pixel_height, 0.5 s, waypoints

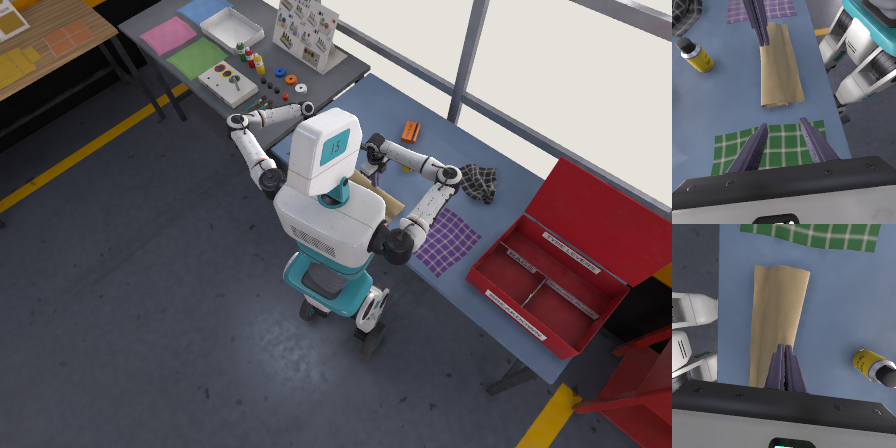R 54 1417 977, 0 100 0, 71 0 70, 2. L -121 1420 1120, 40 82 -40, -71 0 -71, 60. Base. Camera 1489, -7 87 48, 100 8 0

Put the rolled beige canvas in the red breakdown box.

R374183075505500505574 L344163060509500509524
